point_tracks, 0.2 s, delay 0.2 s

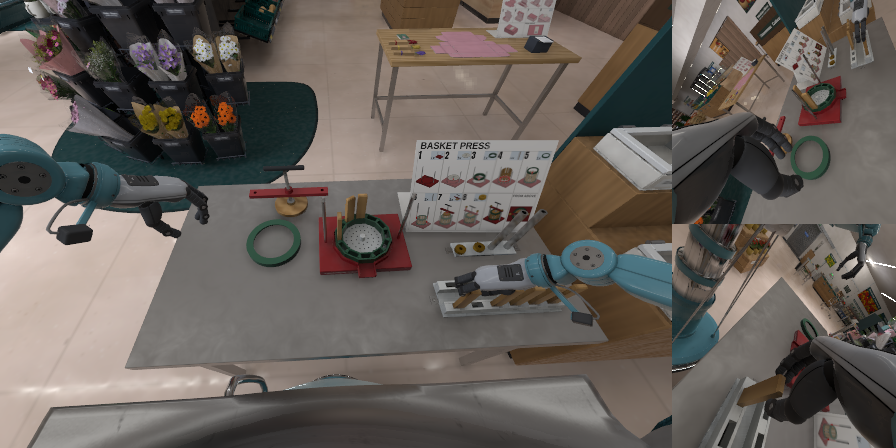R 332 161 591, -1 49 87, -99 -14 7, 35, tips 15 22 124, 24 72 125, 7 71 125. L -290 1 481, 0 60 80, -67 59 -45, 35, tips 15 -22 124, 24 -72 125, 7 -72 125. Base. Head -3 53. Camera 696, 0 -60 -80
0: (503.1, 274.8, 0.486)
1: (484.8, 291.8, 0.589)
2: (461.3, 288.2, 0.593)
3: (0.015, 0.022, 0.124)
4: (0.024, 0.072, 0.125)
5: (0.007, 0.071, 0.125)
10: (150.2, 177.2, 0.386)
11: (173.3, 231.9, 0.469)
12: (199.9, 215.2, 0.494)
13: (0.015, -0.022, 0.124)
14: (0.024, -0.072, 0.125)
15: (0.007, -0.072, 0.125)
base: (0.000, 0.000, 0.000)
head: (-0.051, 0.923)

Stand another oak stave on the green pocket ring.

0: (502.6, 275.0, 0.487)
1: (481.9, 291.5, 0.590)
2: (463.7, 288.7, 0.593)
3: (0.015, 0.027, 0.125)
4: (0.024, 0.064, 0.125)
5: (0.007, 0.063, 0.125)
13: (0.015, -0.021, 0.124)
15: (0.006, -0.072, 0.125)
